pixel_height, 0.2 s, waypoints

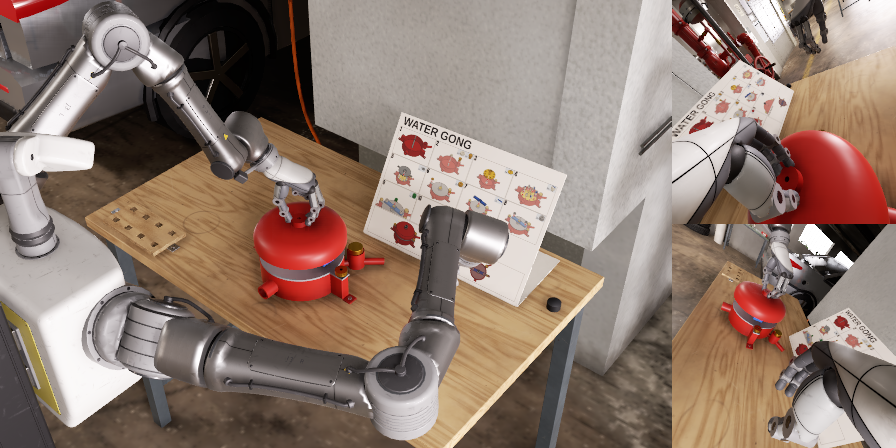R 160 1096 1178, -1 100 0, -33 0 94, 35, tips 14 25 134, 26 76 135, 7 77 136, -11 43 71. L -118 1113 1436, 0 100 2, -100 0 3, 26, tips 15 -28 134, 27 -70 135, 7 -69 136, -12 -47 60. Base. Camera 1273, -2 62 78, 100 3 0

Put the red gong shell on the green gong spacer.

R439288177500500500501t500500499i500500500m500500500r500500500 L298216161500500500485t502471491i497515495m499514494r500501500 B500500500
